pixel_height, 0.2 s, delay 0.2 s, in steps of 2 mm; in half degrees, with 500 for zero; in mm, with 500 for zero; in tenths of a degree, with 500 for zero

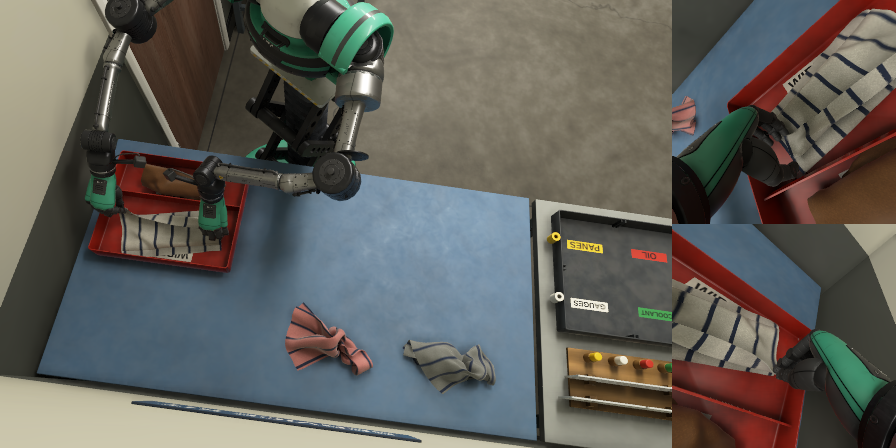R -518 1201 492, 1 100 7, -21 7 -98, 0, tips 14 46 124, 23 51 126, 4 47 125, -13 47 122, -28 49 109. L -265 1227 474, 3 96 28, 12 -28 95, 42, tips 15 -19 124, 21 -76 125, 4 -77 125, -13 -74 121, -27 -78 109. Base. Camera 2083, 6 93 36, 100 -7 0

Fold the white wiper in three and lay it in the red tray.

R120207441t503519491i497486494m501494497r500501500l500500500 L213217430501500500489t500492499i500506500m500505500r500506500l500507500 B500500500
